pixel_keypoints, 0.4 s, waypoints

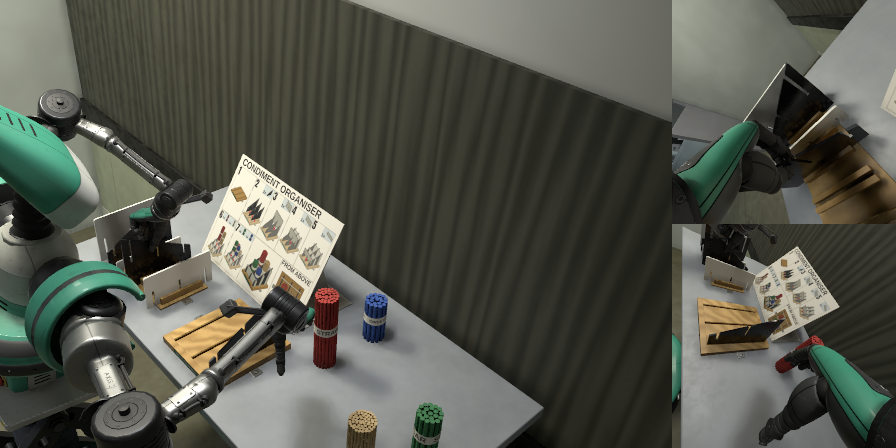R -100 242 1389, -4 82 57, 7 -57 82, 96, tips 15 -12 123, 21 106 124, 4 106 125, -13 107 122, -28 104 102. L -476 55 1806, -23 88 41, 66 45 -60, 0, tips 15 -38 124, 23 -52 125, 5 -52 124, -9 -40 59, -20 -39 54. Base. Camera 1194, 4 -82 -56

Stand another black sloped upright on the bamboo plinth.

R448613500t500500500r500500500 L318444485314511485311506485t502480492i498512495m500510495r500500500l501500500 B500500500
